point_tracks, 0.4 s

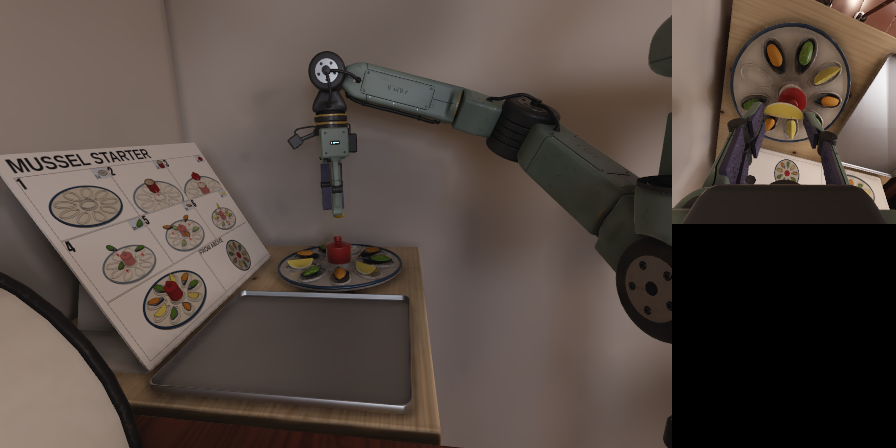R -2 -42 745, 5 97 24, 14 23 -96, 51. Base. Camera 270, -5 -97 -24
0: (331.0, 141.6, 0.717)
1: (331.7, 199.5, 0.779)
2: (336.5, 205.5, 0.711)
base: (0.000, 0.000, 0.000)

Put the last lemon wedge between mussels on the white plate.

0: (342.1, 157.8, 0.780)
1: (347.1, 209.6, 0.843)
2: (342.4, 216.8, 0.776)
